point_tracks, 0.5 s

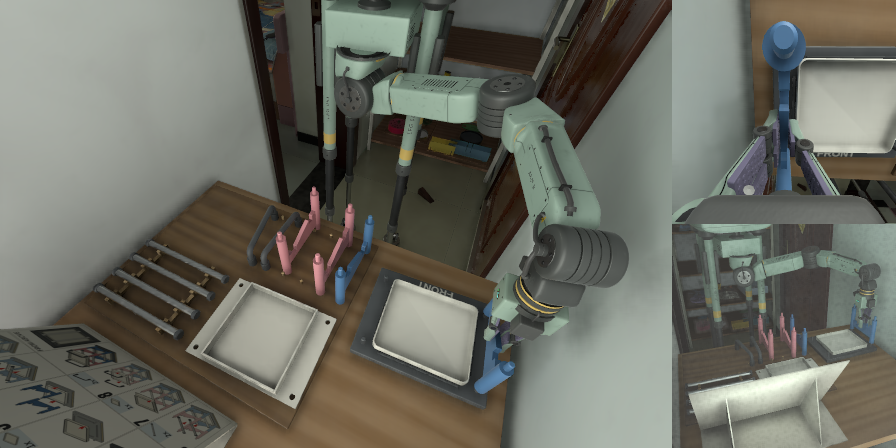R 289 199 549, 1 66 75, -92 -29 27, 9. Base. Camera 643, 0 -66 -75
0: (527.0, 302.9, 0.459)
1: (504.7, 336.9, 0.545)
2: (487.6, 330.6, 0.553)
base: (0.000, 0.000, 0.000)

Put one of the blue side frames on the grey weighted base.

0: (522.5, 306.1, 0.468)
1: (499.3, 338.3, 0.556)
2: (487.7, 334.1, 0.561)
